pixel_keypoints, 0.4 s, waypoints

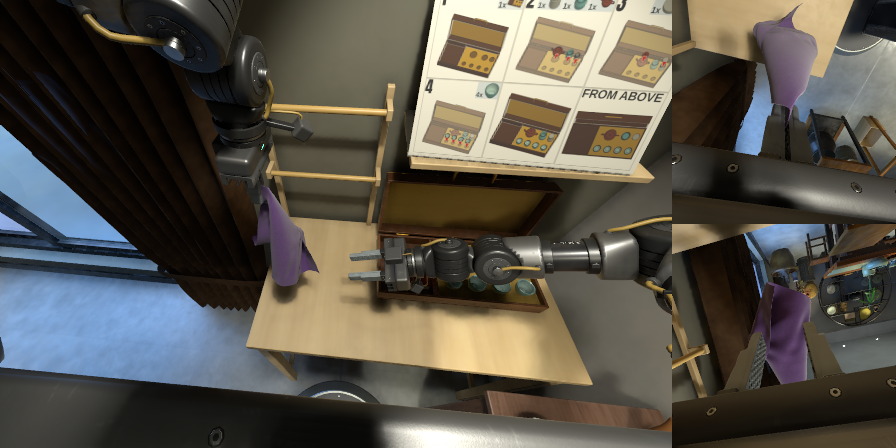R 44 100 590, -95 12 30, -9 78 -62, 40. L -143 -52 455, -8 62 78, -10 78 -62, 2. Base. Head 5 52. Camera 758, 0 -62 -78

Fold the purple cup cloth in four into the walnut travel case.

R570556500 L410369501420464497425448504 B500500500 E500500
